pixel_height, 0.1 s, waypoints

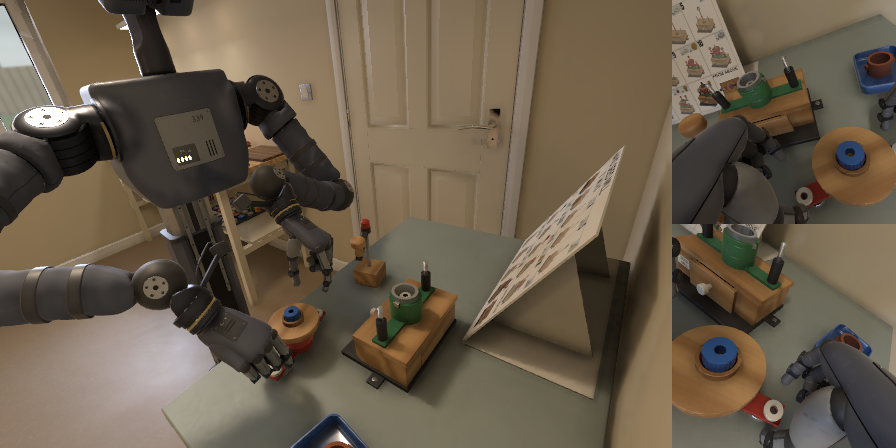R -167 434 397, 12 97 23, 90 -1 -44, 32, tips 15 14 125, 15 79 126, 6 44 74, -10 40 66, -22 40 60. L -101 381 533, -11 97 -23, -90 0 44, 32, tips 15 -14 125, 15 -79 125, 7 -43 74, -10 -40 66, -21 -39 59. Camera 483, -6 43 90, 99 13 0

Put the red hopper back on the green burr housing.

R271360048500500500501t500501500i500500500m500500500r500500500l500500500 L313299058500500500501t500501500i500501500m500500499r500500500l500500499
